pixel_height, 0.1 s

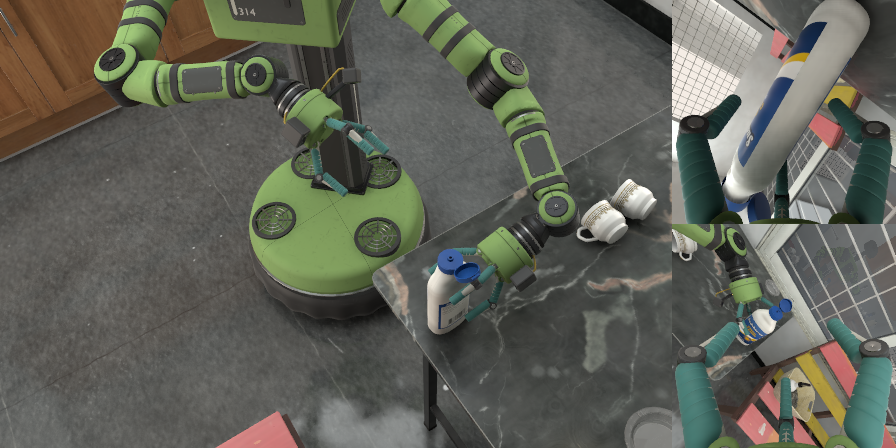R -41 781 668, 70 34 -63, 15 -93 -34, 102. L 75 981 534, -82 34 -45, 50 81 -29, 102. Camera 1082, -10 81 58, 99 12 0

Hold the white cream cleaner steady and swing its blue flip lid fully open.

R368166301 L457290108500500500501
